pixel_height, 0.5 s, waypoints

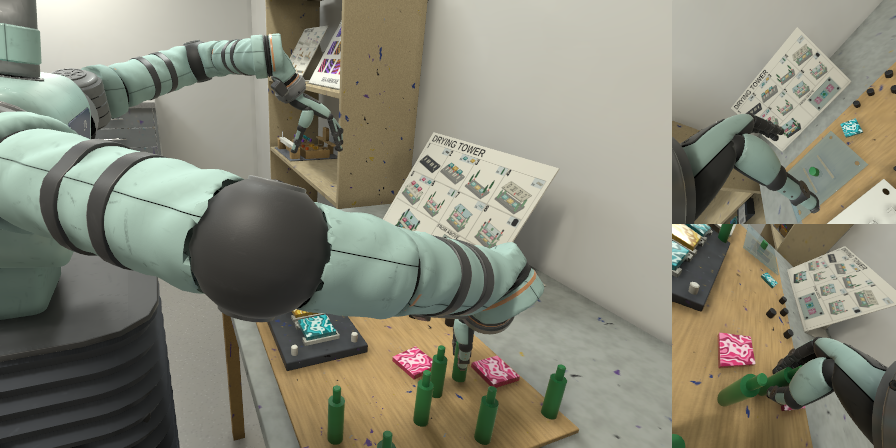R 194 396 496, 0 100 0, 27 0 96, 14, tips 12 25 104, 20 52 106, 5 51 105. L -35 178 885, 0 100 0, -93 0 -37, 81, tips 13 10 103, 18 -89 104, 3 -90 105. Base. Camera 450, 1 37 93, 100 -3 0

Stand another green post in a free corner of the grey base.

R433308118500501500486t501511497i499493498m500497499 L316147272500500500500 B500500500
